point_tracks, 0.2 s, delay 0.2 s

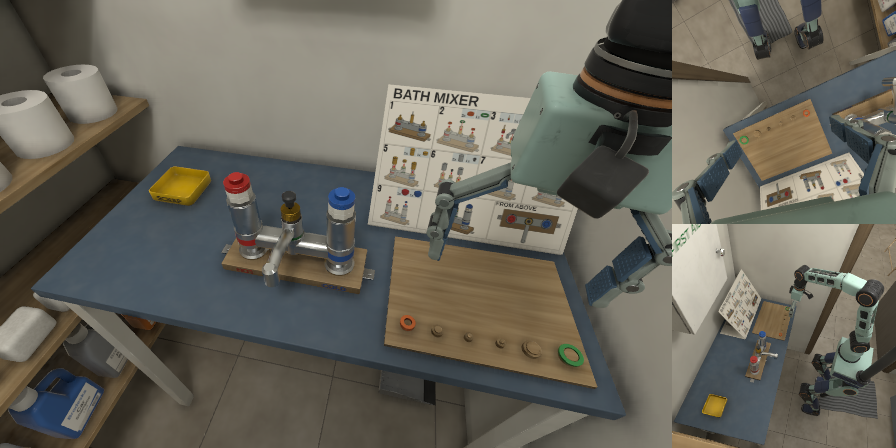R 177 50 323, -2 70 71, -93 -27 24, 138. Base. Camera 528, 2 -70 -71
0: (574.0, 177.4, 0.237)
1: (596.7, 297.2, 0.304)
2: (430.8, 249.6, 0.342)
base: (0.000, 0.000, 0.000)

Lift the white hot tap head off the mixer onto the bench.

0: (572.7, 177.1, 0.238)
1: (595.7, 296.9, 0.304)
2: (430.1, 249.4, 0.343)
base: (0.044, 0.068, 0.058)
